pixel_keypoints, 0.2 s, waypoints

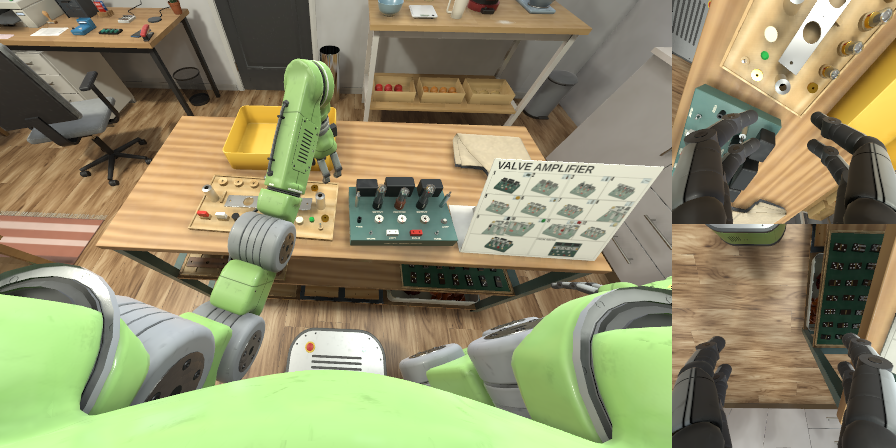R 600 225 553, 0 52 86, 1 -86 52, 126, tips 18 -74 147, 18 74 147, -18 74 147, -18 -74 147. L -35 -165 658, 7 39 92, -50 -78 37, 58, tips 18 37 146, 18 -37 147, -18 -37 146, -18 37 146. Base. Camera 1459, 0 -52 -86

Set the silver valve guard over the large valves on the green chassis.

R795620500758685500725590500i500500500m500500500r500500500 L461370515465404510473430510t500500500i500500500m500500500r500500500 B500500500
